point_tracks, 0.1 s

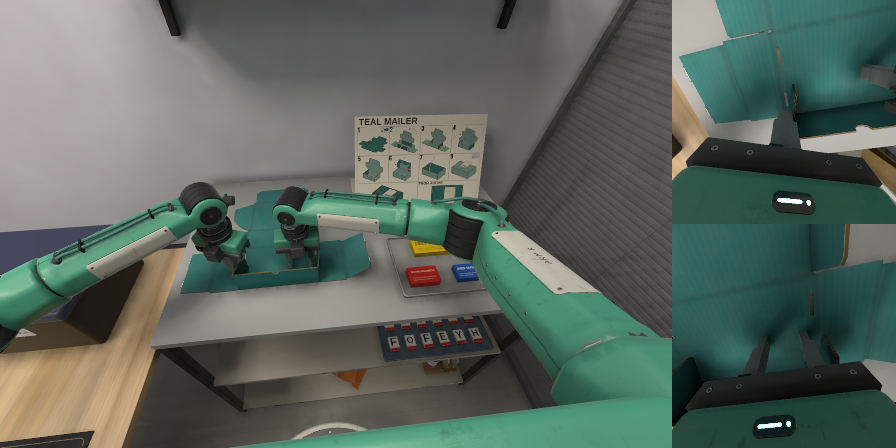R -99 106 749, -1 69 72, 99 -8 8, 45. L -260 107 676, 0 70 72, 97 16 -16, 0. Base. Head -6 46. Camera 626, 0 -70 -72
0: (295.4, 232.2, 0.663)
1: (288.1, 262.0, 0.746)
2: (311.3, 259.9, 0.752)
10: (217.2, 233.8, 0.590)
11: (235.9, 266.2, 0.675)
12: (228.7, 264.7, 0.678)
base: (0.000, 0.000, 0.000)
head: (-0.100, 0.799)

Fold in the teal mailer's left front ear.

0: (296.9, 236.8, 0.675)
1: (288.9, 265.6, 0.758)
2: (311.7, 263.7, 0.764)
10: (227.4, 235.1, 0.592)
11: (245.2, 266.8, 0.677)
12: (237.4, 266.3, 0.678)
head: (-0.098, 0.799)
